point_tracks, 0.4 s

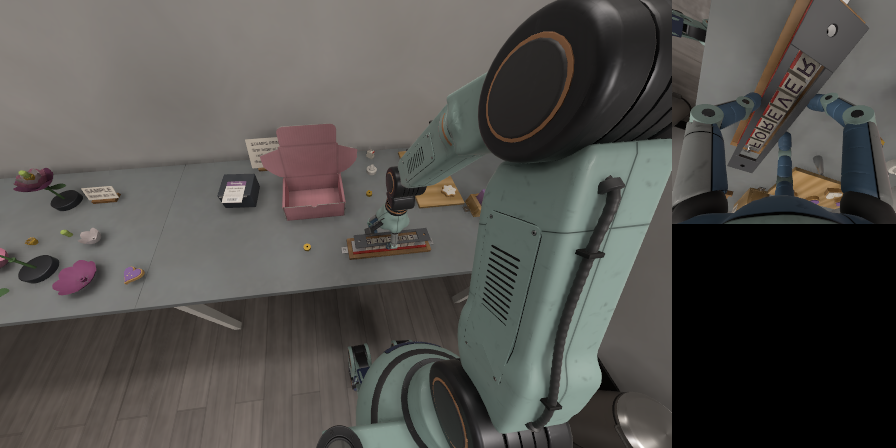R 162 37 725, 1 54 84, -11 -84 54, 58, tips 0 -37 148, 31 20 147, -31 20 147. Base. Head -6 57. Camera 700, 0 -54 -84
0: (392.7, 213.0, 0.624)
1: (388.0, 245.0, 0.705)
2: (382.3, 224.3, 0.746)
3: (0.000, -0.037, 0.148)
4: (0.031, 0.020, 0.147)
5: (-0.031, 0.020, 0.147)
base: (0.000, 0.000, 0.000)
head: (-0.098, 1.002)

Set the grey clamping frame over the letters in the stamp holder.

0: (392.1, 213.9, 0.629)
1: (386.7, 243.5, 0.714)
2: (382.2, 226.9, 0.747)
3: (0.000, -0.021, 0.143)
4: (0.025, 0.009, 0.144)
5: (-0.026, 0.009, 0.144)
